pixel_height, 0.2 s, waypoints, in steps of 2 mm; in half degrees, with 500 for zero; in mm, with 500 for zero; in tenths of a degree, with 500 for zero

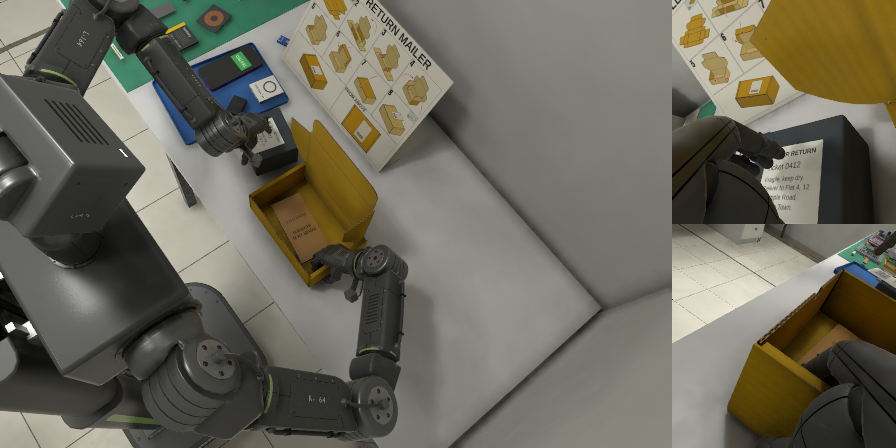R 92 1159 331, -20 96 -19, -70 0 71, 17, tips 13 24 105, 17 54 106, 3 54 105, -11 55 102, -23 56 92. L -68 1067 604, 1 100 0, -49 1 -87, 81, tips 13 10 103, 18 -87 105, 3 -89 105, -11 -89 102, -23 -84 88. Base. Camera 1934, 10 93 36, 99 -11 0

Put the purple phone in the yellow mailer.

R322274387500500500499t500500500i500500500m500499500r500500500l500500500 L246121434501474501500t500500500i500499500m500500500r500501500l499498499
